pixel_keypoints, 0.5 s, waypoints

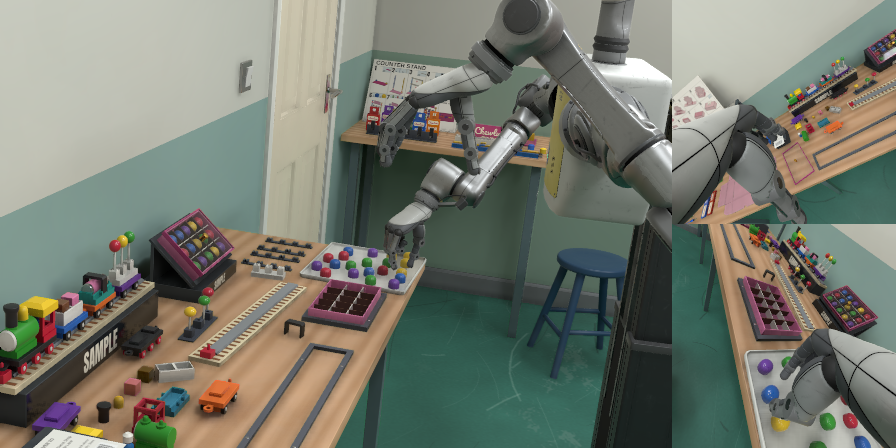R 161 95 2374, -9 96 28, -85 8 -52, 17, tips 15 27 134, 17 74 135, 7 47 80, -11 43 72. L 134 -90 1387, -8 96 28, 99 12 -11, 104, tips 9 10 133, 25 -112 135, 6 -113 135, -11 -113 131. Base. Camera 802, 8 -96 -28

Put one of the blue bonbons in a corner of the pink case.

R568501503568571502558572503t500500500i500500500m500500501r500500500 L603278500 B500500500
